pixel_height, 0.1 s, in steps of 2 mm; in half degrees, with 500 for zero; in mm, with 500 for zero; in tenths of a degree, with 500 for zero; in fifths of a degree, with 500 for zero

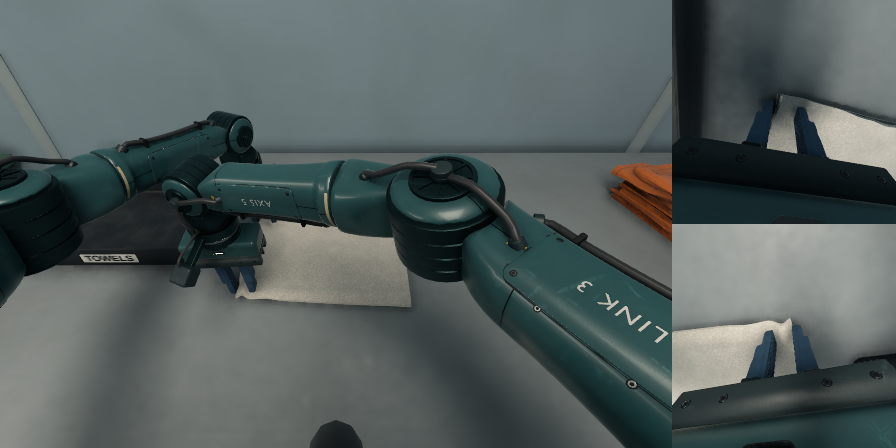R -158 435 361, 8 99 7, -100 8 0, 21. L -151 436 544, 11 98 17, 99 -11 1, 27. Base. Head 0 40. Camera 1253, 0 64 77, 100 0 0

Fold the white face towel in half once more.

R243285407500500499497 L264217406500500500495 B500500500
